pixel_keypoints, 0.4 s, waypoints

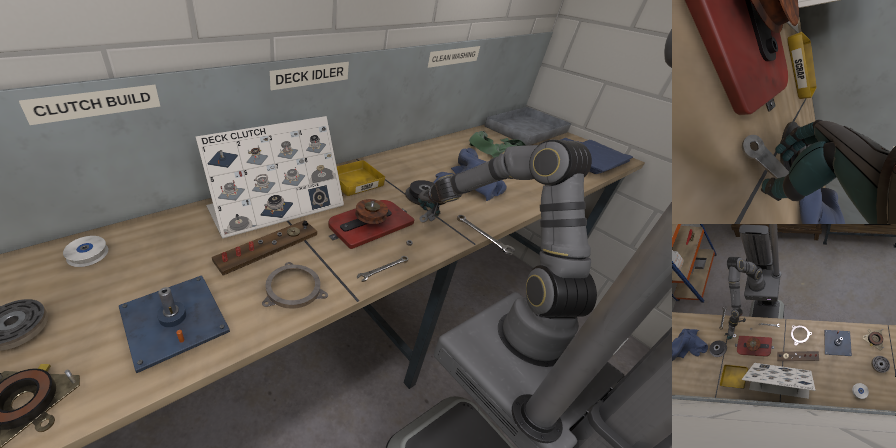R 317 -48 1250, 38 53 76, -54 -53 65, 35, tips 12 15 105, 20 63 106, 6 63 105. Base. Camera 735, 5 -79 -61

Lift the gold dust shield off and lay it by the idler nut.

R584436481598478479585462485t500500500i500500500m500500500
